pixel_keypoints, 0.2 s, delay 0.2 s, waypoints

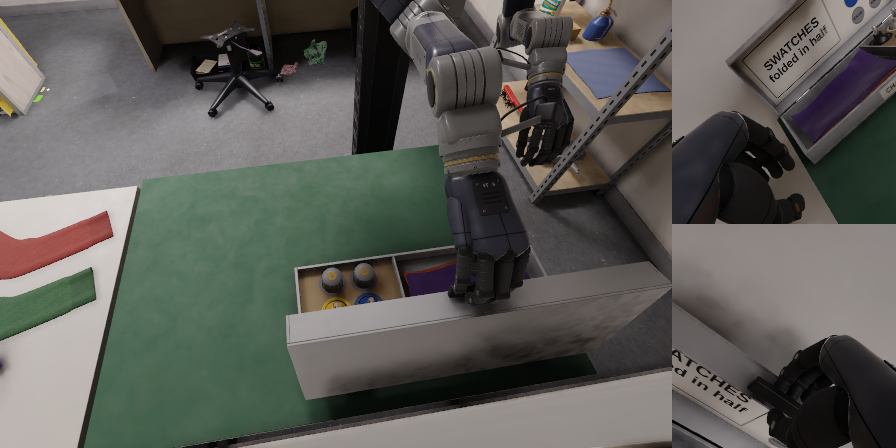R 188 68 415, 6 76 65, 16 64 -76, 15, tips 16 36 122, 21 66 124, 4 66 125, -13 72 121, -28 66 109. L 400 -145 686, -1 79 61, 7 -61 79, 23, tips 15 -28 124, 21 -66 125, 4 -66 125, -12 -66 122, -28 -68 109. Base. Camera 638, -1 -54 -84

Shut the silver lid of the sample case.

R650433598628542551638561562t500503500i500494500m501497500r500499500l500497500 L709310500682392496689403504t500500500i500499500m500500500r500500500l499501501 B500501500
